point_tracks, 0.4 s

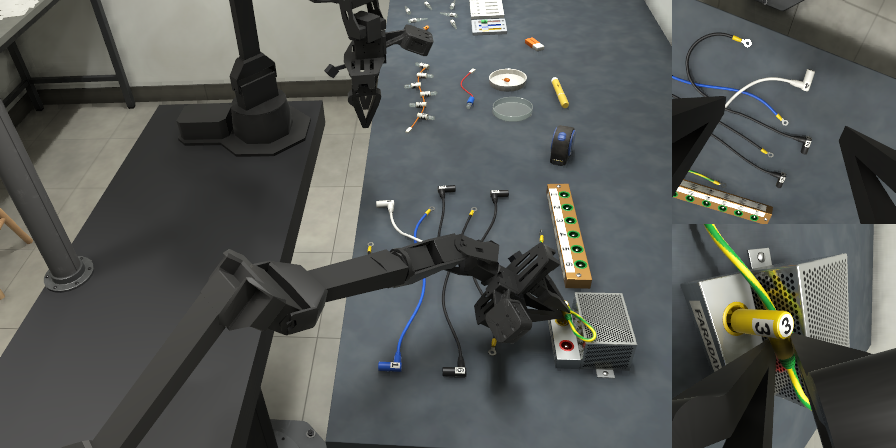R 335 130 969, 85 45 28, 53 -67 -53, 10. L 54 -193 1120, 10 80 60, 4 -60 80, 66. Camera 817, -10 -76 -64
0: (497.3, 276.4, 0.936)
1: (553.1, 316.4, 0.977)
2: (567.4, 304.4, 0.961)
10: (360.6, 44.0, 1.049)
11: (366.2, 99.7, 1.155)
12: (366.3, 123.0, 1.086)

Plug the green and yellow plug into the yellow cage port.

0: (498.5, 276.4, 0.936)
1: (556.6, 314.4, 0.975)
2: (566.2, 306.3, 0.965)
10: (360.7, 44.0, 1.049)
11: (366.2, 99.7, 1.155)
12: (366.3, 123.0, 1.086)
